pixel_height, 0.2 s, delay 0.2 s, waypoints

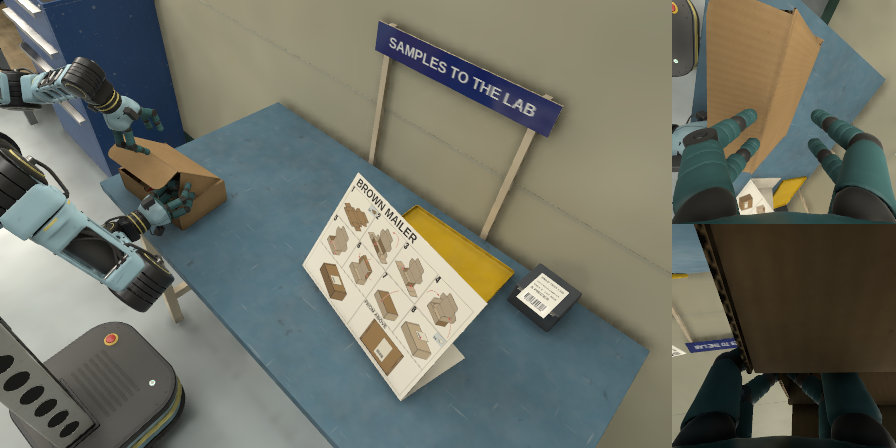R -347 840 878, 67 -11 74, -74 -8 66, 0, tips 19 -9 130, 19 5 130, -19 8 129, -19 -5 130. L -448 734 954, 31 91 29, 32 -38 87, 55, tips 18 36 131, 19 -36 131, -19 -36 131, -19 36 131. Base. Camera 956, 4 73 68, 100 -6 0

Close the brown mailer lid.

R186189116500500499500t500512494i501483490m500480488r501523484 L148150206485521525499t500500500i500500500m500500500r500500500 B500500500
